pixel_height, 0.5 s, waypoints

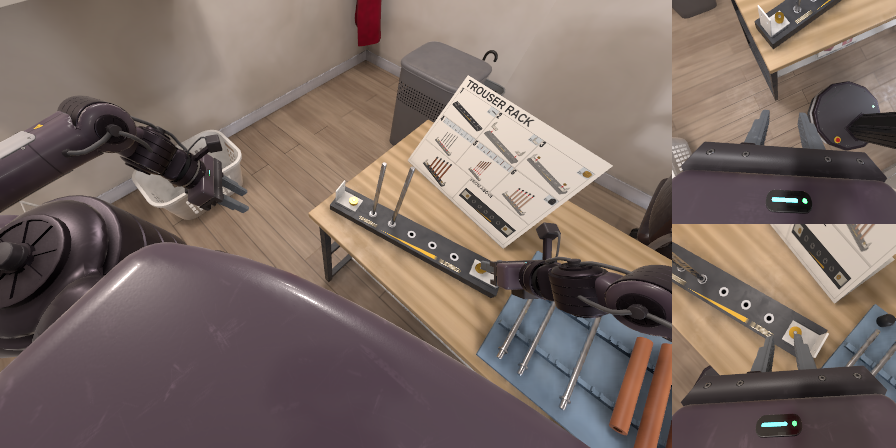R 368 568 214, -2 86 51, 100 0 4, 28. L -227 507 359, 49 87 12, 24 -1 -97, 41. Base. Head 31 60. Camera 697, 0 87 50, 100 0 0

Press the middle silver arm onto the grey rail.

R516290106447538507500 L241198190 B500500500 E500500
